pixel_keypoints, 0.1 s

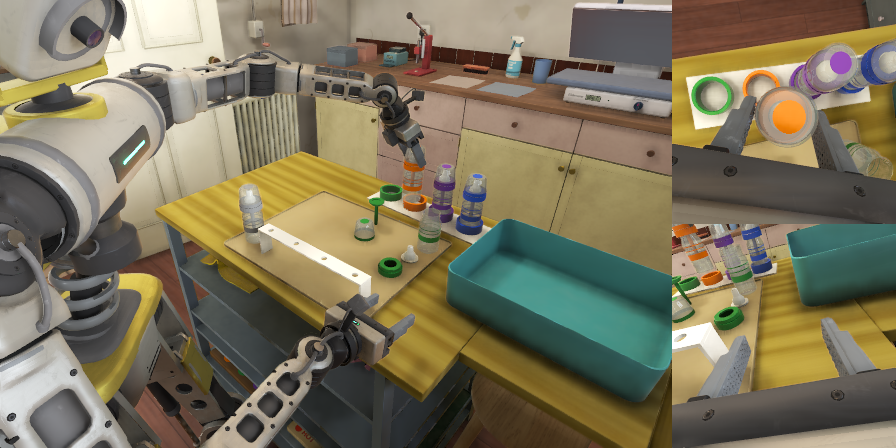R 101 160 767, 68 -23 70, 73 35 -59, 72. L 204 -173 1081, 45 64 62, 41 47 -78, 55. Base. Camera 603, -2 -85 -53

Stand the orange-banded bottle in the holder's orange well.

R511667500 L565344522588403533572391520 B500500500
